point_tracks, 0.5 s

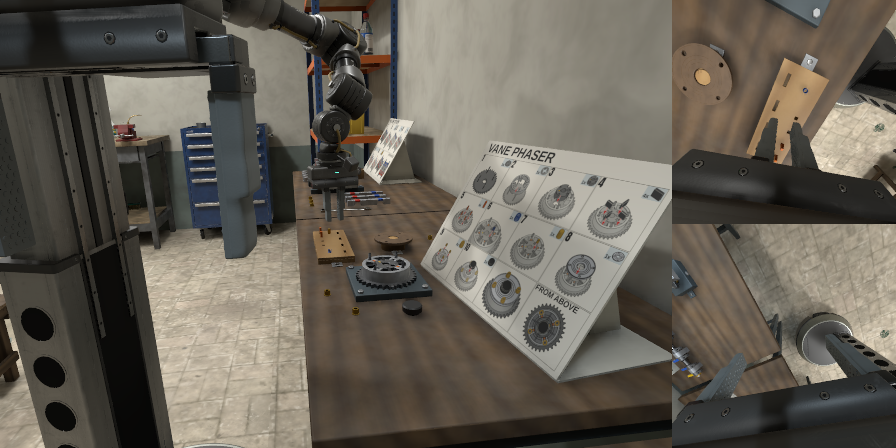R -106 2 209, 3 96 28, -99 0 10, 110. L -4 -20 1019, 4 96 28, -96 12 -27, 19. Base. Camera 352, -3 -96 -27
0: (69.6, -50.2, 0.176)
1: (247.8, 227.8, 0.202)
2: (-1.4, 227.6, 0.216)
10: (331.4, 164.6, 0.986)
11: (325.6, 215.4, 1.014)
12: (341.2, 213.6, 1.025)
base: (0.000, 0.000, 0.000)

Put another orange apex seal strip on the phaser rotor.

0: (68.7, -50.1, 0.175)
1: (247.1, 227.9, 0.202)
2: (-2.2, 227.8, 0.216)
10: (317.5, 171.0, 1.057)
11: (312.2, 218.0, 1.088)
12: (327.4, 217.0, 1.092)
base: (0.000, 0.000, -0.001)
